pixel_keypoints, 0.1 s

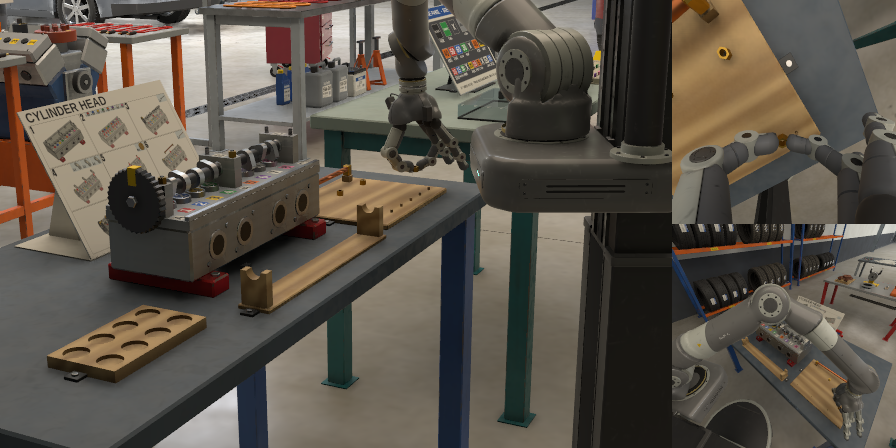R 177 -121 2333, 6 95 31, 89 -19 42, 8, tips 0 -19 157, 30 107 170, 0 13 159, -30 106 171. Base. Camera 614, -1 -96 -29

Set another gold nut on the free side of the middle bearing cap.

R560323481559404482566402480t500505498i500494504m500493497r500492505 B500500500
